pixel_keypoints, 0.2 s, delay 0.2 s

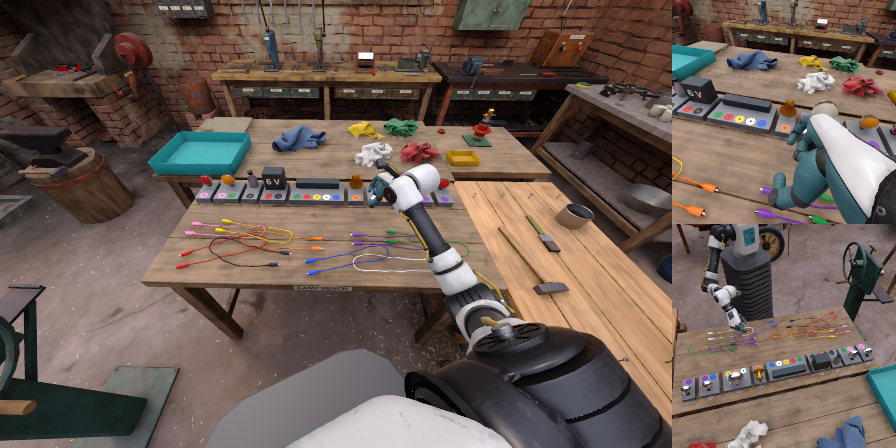R 107 -88 753, -53 52 67, 13 -73 67, 27, tips 16 18 107, 16 76 108, 6 43 74, -10 40 67, -21 39 59. Base. Camera 1492, 0 -67 -74

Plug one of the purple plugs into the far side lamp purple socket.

R554431517529473511530457520t499499500i500500500m500500500r500500500l500500500
